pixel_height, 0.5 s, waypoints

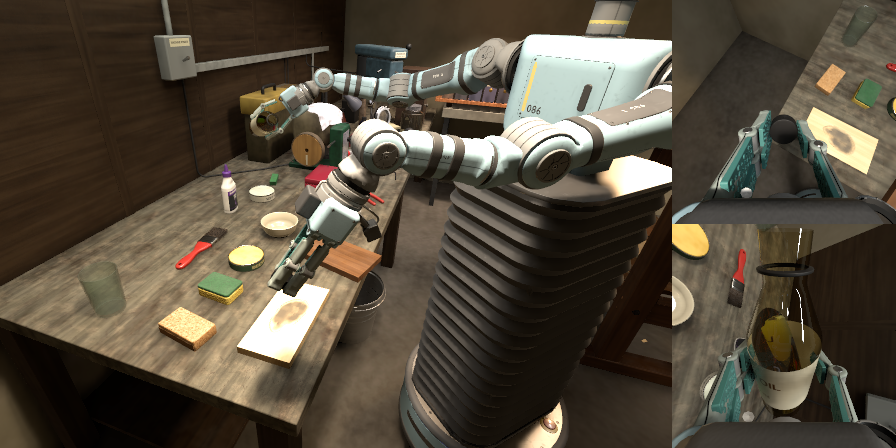R -216 289 1116, -80 56 -22, -58 -81 5, 62. L -64 336 437, -54 84 -10, -18 0 98, 32. Camera 614, 2 49 87, 100 -3 0

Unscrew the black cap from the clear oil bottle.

R265163199500500500490 L288332151500500500469
